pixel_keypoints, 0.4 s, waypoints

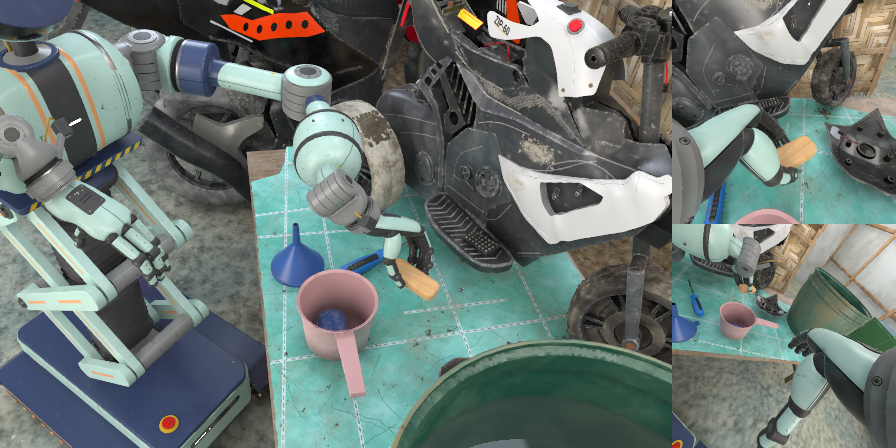R -314 49 868, -1 73 68, 94 25 -25, 96, tips 15 -25 116, 21 118 117, 4 118 118, -12 119 114. L 134 88 1039, 25 90 35, -81 39 -43, 33, tips 15 -20 124, 21 -69 126, 4 -66 125, -13 -62 122. Camera 931, 1 -73 -68

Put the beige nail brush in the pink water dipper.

R266455500t500500500r500500500 L517478458509572485531566470t502484497i500510497m500506498r500500500
